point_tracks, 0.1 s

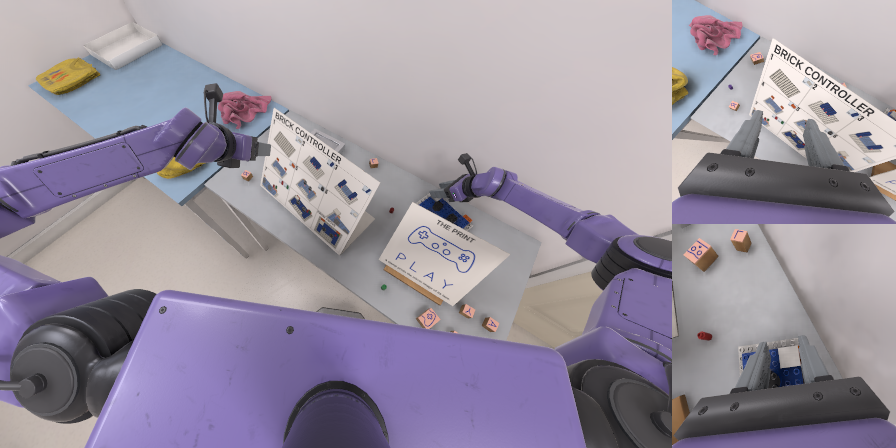R 364 -120 835, -35 -5 93, 79 -55 27, 41. L -202 -189 577, 17 -25 95, 97 23 -11, 58. Base. Head 8 64. Camera 766, 0 -44 -90
0: (467.5, 185.9, 0.723)
1: (431.9, 193.6, 0.826)
2: (443.4, 184.7, 0.843)
10: (221.8, 142.5, 0.463)
11: (267.4, 149.2, 0.573)
12: (237.9, 143.0, 0.582)
base: (0.000, 0.000, 0.000)
head: (0.141, 1.118)

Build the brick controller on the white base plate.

0: (464.2, 183.8, 0.709)
1: (427.2, 194.4, 0.807)
2: (436.6, 183.6, 0.826)
10: (221.8, 142.6, 0.463)
11: (267.4, 149.2, 0.573)
12: (237.9, 143.0, 0.582)
